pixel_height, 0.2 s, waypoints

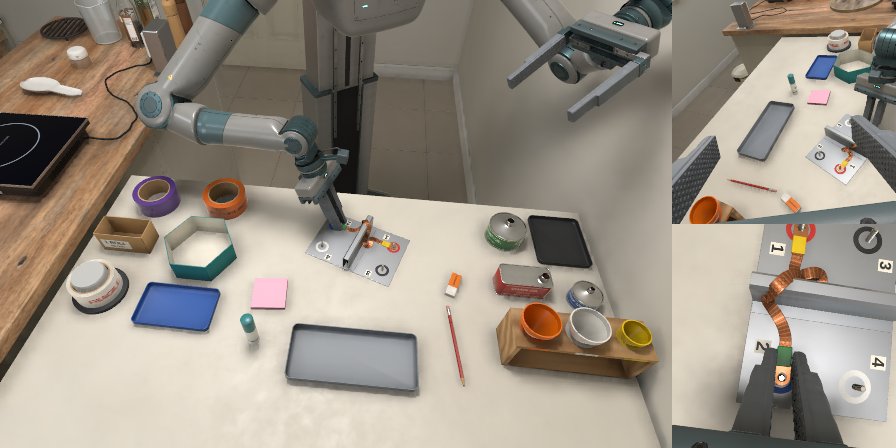R 10 791 663, 35 92 -17, -44 0 -90, 15. L 357 392 615, -77 48 -42, -41 13 90, 128. Camera 813, 0 77 64, 100 0 0

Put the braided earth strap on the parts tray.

R338216046500500500485 L542094421
